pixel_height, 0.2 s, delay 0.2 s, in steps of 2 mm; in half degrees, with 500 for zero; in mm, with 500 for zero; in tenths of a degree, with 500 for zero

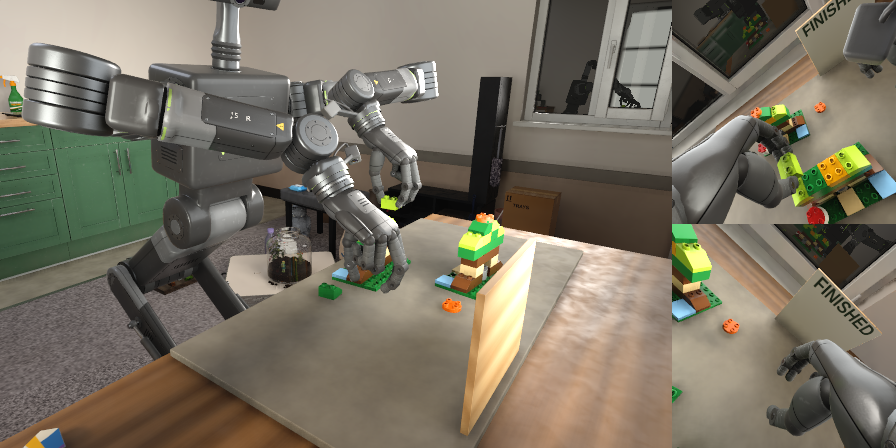R 57 284 608, 0 100 0, 85 0 -53, 41, tips 15 19 124, 23 74 125, 6 75 125, -10 40 66, -21 39 59. L 110 217 825, 1 100 -1, -84 1 54, 26, tips 14 -26 124, 23 -67 125, 6 -67 125, -10 -42 56, -22 -41 51. Base. Camera 1117, 0 31 95, 100 -1 0

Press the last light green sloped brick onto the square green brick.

R370278415500500500501t500499500i500500500m500500500r500500500l500500500 L376206442501500501485t503468488i498515495m499516494r500500500l501501501 B500500500
